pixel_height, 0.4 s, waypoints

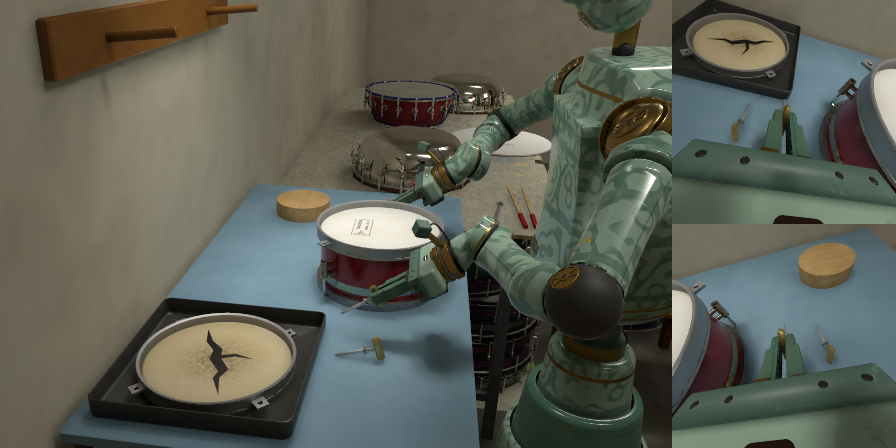R 148 559 1446, -81 58 12, 14 -1 99, 7. L 87 560 1011, -82 55 12, 14 -1 99, 7. Base. Camera 649, 1 39 92, 100 -2 0

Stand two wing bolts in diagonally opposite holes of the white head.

R387190127488507453493 L377276123496496453493 B500500500
